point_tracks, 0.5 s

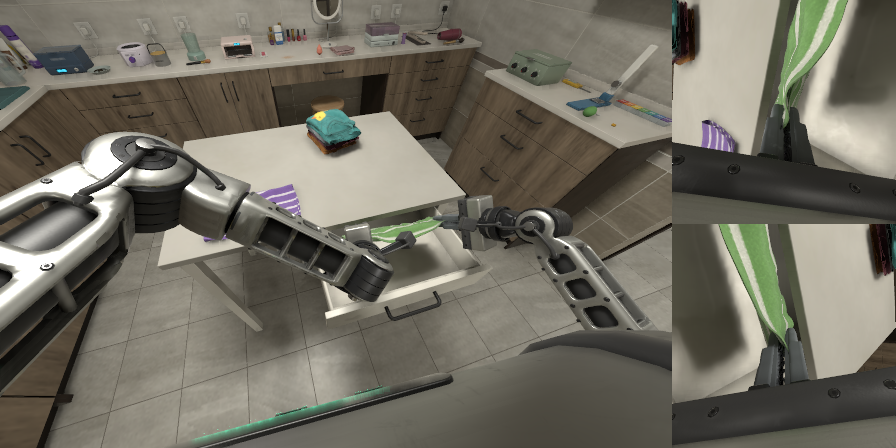R 264 -7 571, -42 -5 90, -20 -97 -15, 4. L 53 41 534, 4 -16 99, 20 97 15, 4. Base. Head -12 52. Camera 1344, 0 -62 -79
0: (487.4, 222.3, 0.463)
1: (439.1, 224.6, 0.573)
2: (437.9, 215.6, 0.570)
10: (361.3, 255.4, 0.415)
11: (358.4, 245.0, 0.536)
12: (356.5, 235.5, 0.532)
base: (0.000, 0.000, 0.000)
head: (-0.210, 0.908)

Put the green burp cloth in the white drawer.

0: (475.1, 212.4, 0.489)
1: (431.5, 218.0, 0.600)
2: (430.1, 208.6, 0.597)
10: (355.2, 242.3, 0.441)
11: (353.8, 236.1, 0.561)
12: (352.3, 228.4, 0.559)
head: (-0.208, 0.909)
